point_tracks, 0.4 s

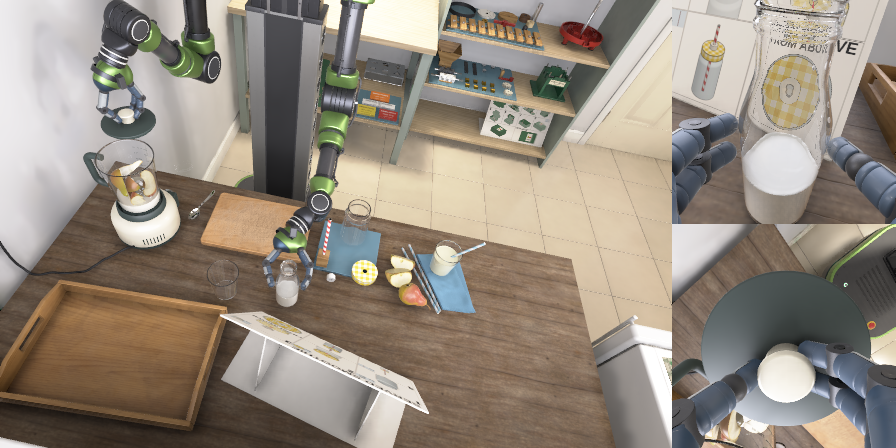R -551 -286 1077, -13 62 78, 66 -53 53, 23, tips 0 -21 144, 12 18 146, -12 20 145. L -126 152 1065, -2 92 -40, -99 -7 -11, 65, tips 0 41 145, 12 -41 147, -12 -42 147. Base. Camera 1010, 12 -62 -78
0: (111.0, 72.3, 0.984)
1: (116.9, 116.9, 1.066)
2: (132.2, 110.5, 1.089)
3: (0.000, -0.021, 0.144)
4: (0.012, 0.018, 0.146)
5: (-0.012, 0.020, 0.145)
10: (289.3, 238.4, 1.113)
11: (269.8, 280.7, 1.061)
12: (302.9, 282.4, 1.070)
13: (0.000, 0.041, 0.145)
14: (0.012, -0.041, 0.147)
15: (-0.012, -0.042, 0.147)
base: (0.000, 0.000, 0.000)

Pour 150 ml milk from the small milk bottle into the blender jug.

0: (96.7, 72.9, 0.873)
1: (107.6, 121.5, 0.958)
2: (118.6, 116.6, 0.973)
3: (0.000, 0.011, 0.128)
4: (0.012, -0.006, 0.136)
5: (-0.012, -0.007, 0.133)
10: (287.5, 213.2, 1.144)
11: (258.9, 252.6, 1.092)
12: (309.1, 255.8, 1.103)
13: (0.000, 0.068, 0.146)
14: (0.012, -0.067, 0.147)
15: (-0.012, -0.068, 0.147)
